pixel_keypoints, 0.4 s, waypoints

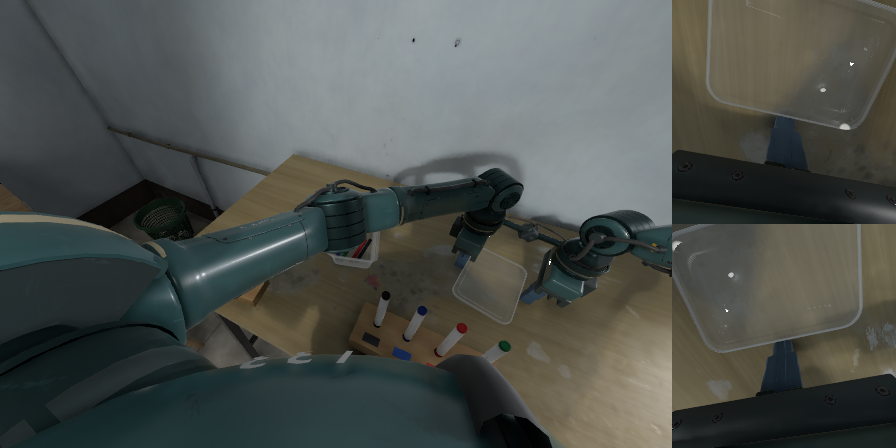R 405 153 523, -5 67 74, 64 -55 55, 0. L 296 90 586, 5 72 69, -63 56 -54, 0. Base. Camera 496, 0 -70 -72

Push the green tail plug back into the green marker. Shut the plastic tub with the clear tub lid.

R736541456691600461693586469 L643485457625548462628539463 B499500500
